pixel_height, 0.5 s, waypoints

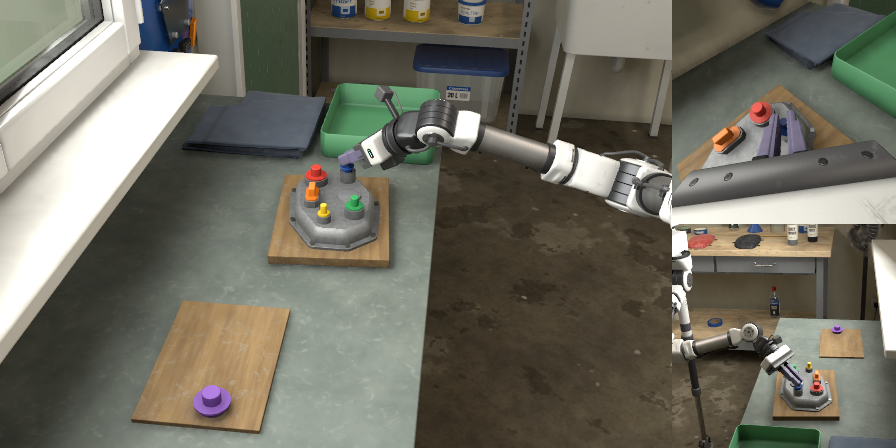R 28 715 1318, -66 57 49, 59 0 80, 10. Base. Camera 821, 0 55 84, 100 -1 0

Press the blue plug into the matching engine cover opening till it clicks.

R347173069496500495490 B500500500
